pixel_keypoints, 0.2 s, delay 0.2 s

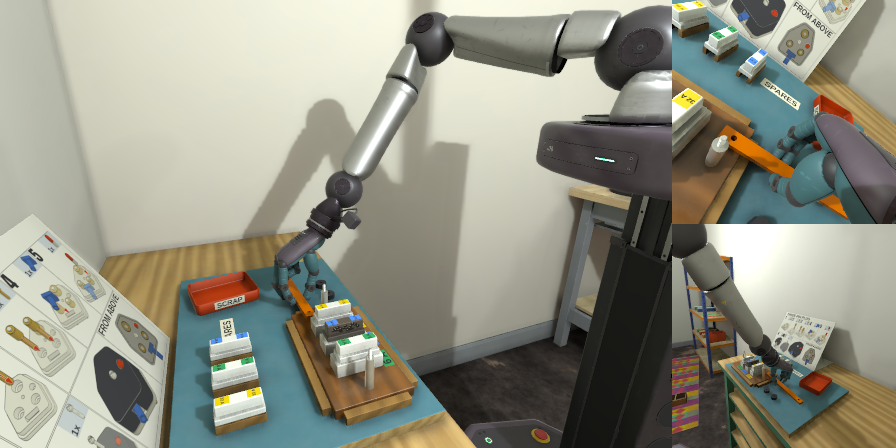R -78 146 743, 3 96 26, -93 12 -34, 16, tips 15 30 124, 24 61 125, 7 61 126, -10 42 56, -22 42 51. Camera 1180, -1 -95 -33

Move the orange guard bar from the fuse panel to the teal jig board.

R457500484473582489449589482t500494500i500509500m500509500r500499506l500498505
